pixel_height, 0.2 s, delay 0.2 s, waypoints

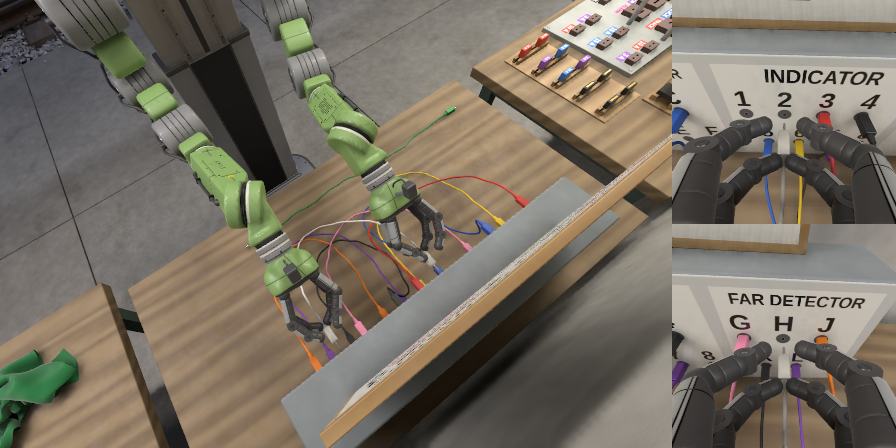R -76 569 77, 48 51 -72, -81 -7 -59, 20, tips 18 -18 146, 18 18 146, -18 9 143, -18 -9 143. L 114 568 215, 51 51 -69, -81 0 -59, 21, tips 18 18 147, 18 -19 146, -18 -9 144, -18 9 144. Base. Camera 710, -9 90 43, 100 10 0

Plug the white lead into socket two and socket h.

R324325139501501500501t500500501i500501501m500483491r500517491 L424248141500500500499t500500500i500500500m500517491r500483491 B500500500
